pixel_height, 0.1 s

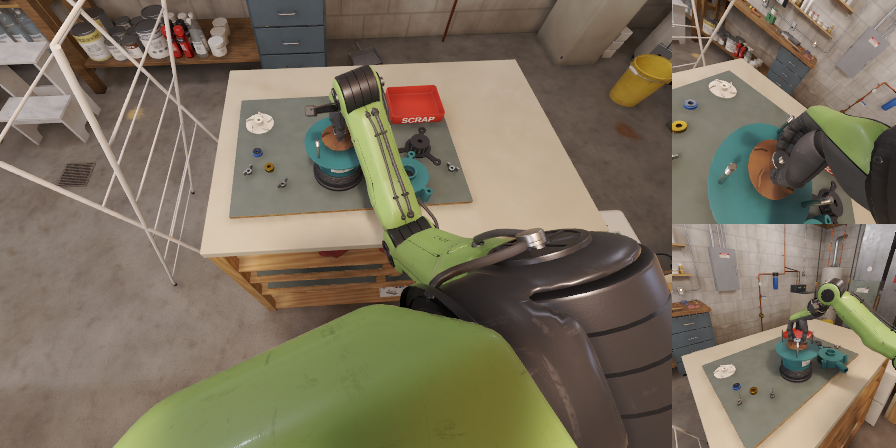R 7 520 527, 0 100 3, -12 -3 99, 30, tips 15 23 124, 24 67 125, 6 67 125, -10 40 66. Base. Head -24 63. Camera 695, 0 89 45, 100 0 0

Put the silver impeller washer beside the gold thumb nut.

R338128175500500500493t500503500i500495500m500495500r500500500 B500500500
